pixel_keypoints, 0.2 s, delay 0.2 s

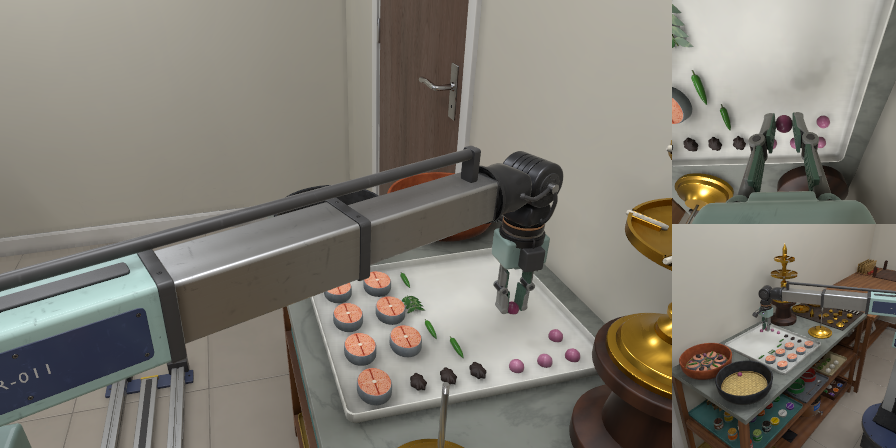R 299 131 936, 4 87 49, 98 -14 17, 22. Base. Camera 647, -3 -87 -48

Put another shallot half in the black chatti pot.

R622478571608567567627562566 B500500500
